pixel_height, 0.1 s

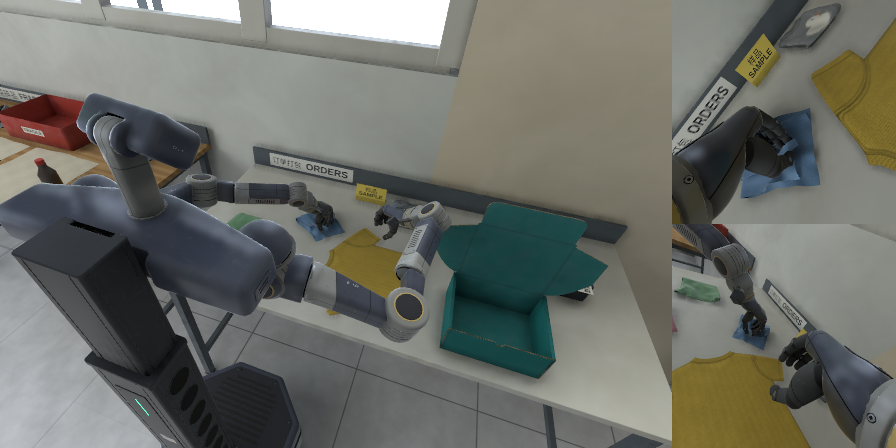R 176 740 819, -25 95 18, -34 -26 90, 40, tips 15 19 124, 21 74 125, 4 74 125, -13 75 122, -27 76 109. L -17 897 999, 0 100 -1, -66 -1 -75, 10, tips 16 -35 123, 21 -60 125, 4 -61 125, -12 -58 122, -28 -60 110. Base. Camera 923, 2 66 75, 100 -4 0

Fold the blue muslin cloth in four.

R381228183500500500501t500500500i500500500m500500500r500500500l500500500 L322226026500500500495t500496499i500502500m500502500r500501500l500502500 B500500500
